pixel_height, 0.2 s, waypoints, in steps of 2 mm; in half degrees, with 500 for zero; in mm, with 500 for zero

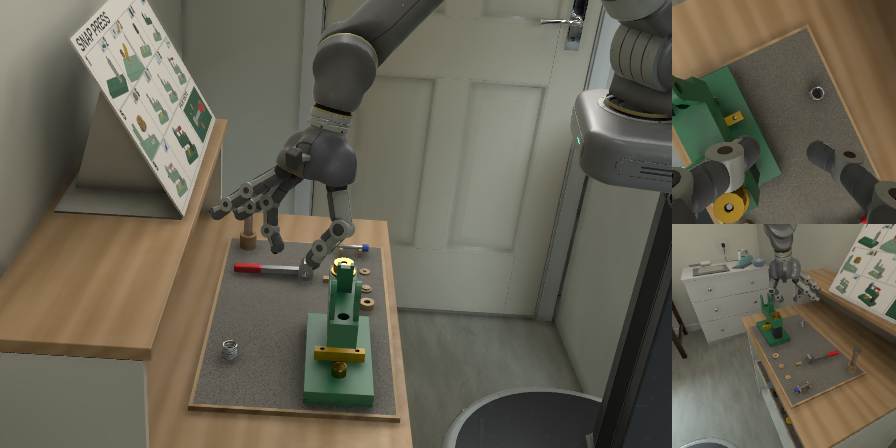R -14 593 1067, -19 95 -24, -87 -5 48, 39, tips 0 -32 176, 30 125 157, 0 30 178, -30 120 161. Camera 1546, 3 46 89, 100 -7 0

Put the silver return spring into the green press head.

R276265462491530510500t500500500i500500500m500500499r500502498
